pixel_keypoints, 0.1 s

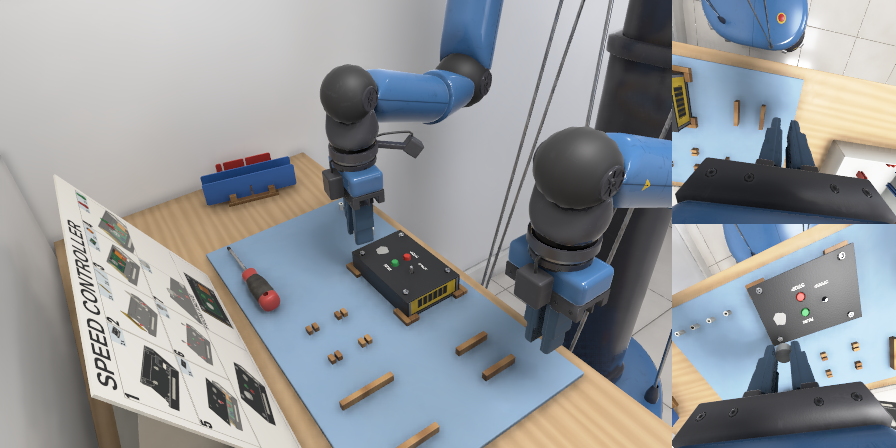R 38 10 794, 9 81 58, 35 52 -78, 21. L 245 130 594, 10 81 57, 51 45 -73, 12. Camera 566, -10 -81 -57

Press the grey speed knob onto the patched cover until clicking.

R545417470546514462553524482 L721544500
